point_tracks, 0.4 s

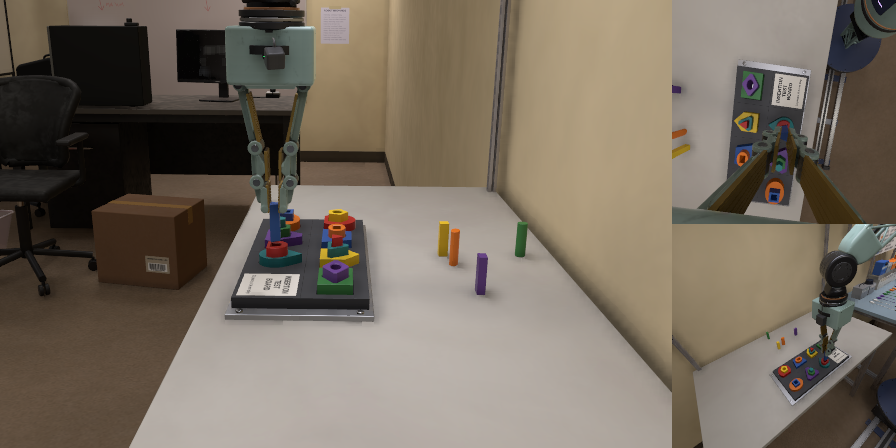R -91 -42 997, -1 96 29, -100 -1 1, 12. Base. Camera 378, 1 -96 -29
0: (272.4, 112.9, 0.962)
1: (284.4, 194.6, 0.997)
2: (262.8, 194.3, 0.997)
base: (0.000, 0.000, 0.000)

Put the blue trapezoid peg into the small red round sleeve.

0: (272.5, 115.0, 0.964)
1: (280.7, 196.4, 0.999)
2: (267.0, 196.2, 1.000)
